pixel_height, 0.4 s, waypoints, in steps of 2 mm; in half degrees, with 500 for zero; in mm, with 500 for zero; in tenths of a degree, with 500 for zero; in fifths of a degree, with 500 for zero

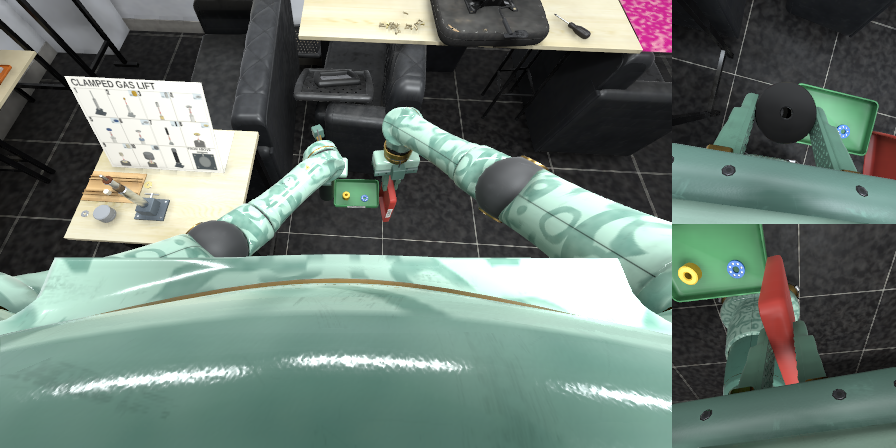R 154 684 385, 3 99 -16, 100 -2 9, 19. L -29 678 429, -1 89 46, 100 2 -2, 49. Base. Head 0 69. Camera 1643, 0 93 36, 100 0 0

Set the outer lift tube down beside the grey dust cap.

R387184480500499503481 L326170484500500497490 B489577498
